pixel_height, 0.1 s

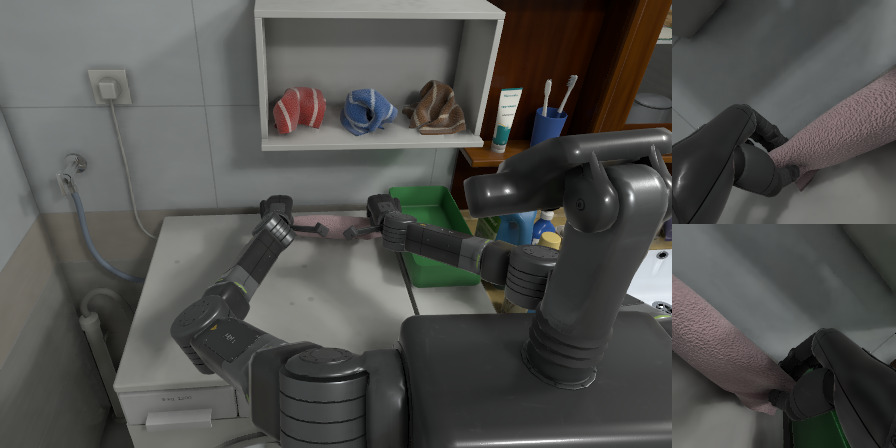R 119 736 1054, -3 84 54, -14 -54 83, 8, tips 16 31 125, 21 56 126, 4 52 127, -12 47 122, -28 49 109. L -105 737 1042, -3 84 54, 5 54 -84, 8, tips 16 -31 125, 21 -55 126, 4 -54 126, -13 -48 122, -28 -49 109. Base. Camera 786, 2 58 82, 100 -3 0

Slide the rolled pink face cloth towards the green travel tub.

R373225044498500500493t501517495i499489496m501492496r500500500 L284226043498500500492t501483495i499511496m500506497r500500500l500500500 B500500500
